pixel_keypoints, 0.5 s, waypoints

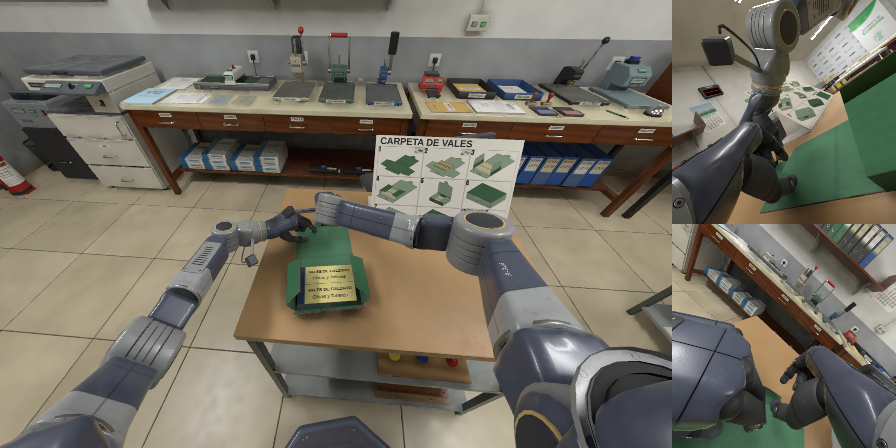R -44 -22 797, -2 52 86, -10 -85 51, 14, tips 15 26 124, 15 68 126, 6 43 74, -10 41 65, -21 40 59. L -84 34 760, 61 33 72, -68 69 25, 12, tips 15 -28 124, 16 -66 125, 6 -44 74, -10 -40 66, -21 -39 60. Base. Camera 585, 0 -71 -70

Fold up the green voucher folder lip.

R484443554486492516485485517t500500500i500500500m500500500r500500500l500500500 L443498508467525510478509504t497517501i500500500m500500500r500500500l500500500 B500500500
